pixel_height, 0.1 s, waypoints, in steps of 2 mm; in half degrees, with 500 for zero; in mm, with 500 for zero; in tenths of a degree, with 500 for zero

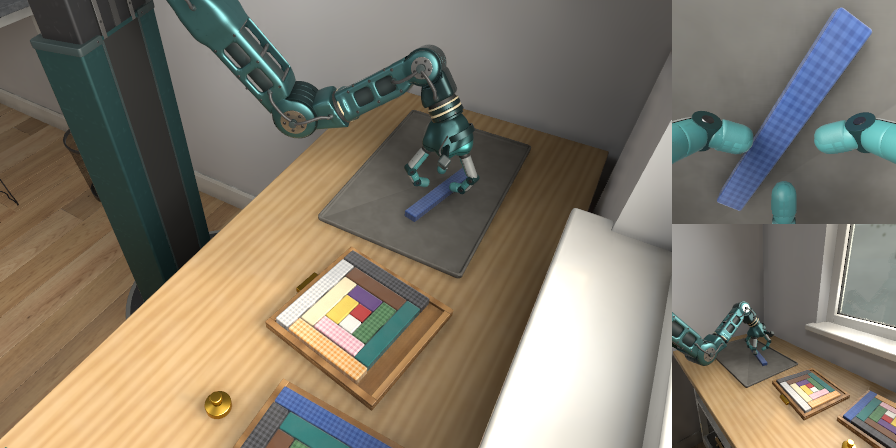R 211 675 800, 0 100 0, -72 0 70, 48, tips 0 -32 136, 28 16 137, -27 16 136. Base. Camera 1473, 0 70 71, 100 0 0

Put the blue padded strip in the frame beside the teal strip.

R436190388501503499501t500501500i500500500m500500500 B500500500
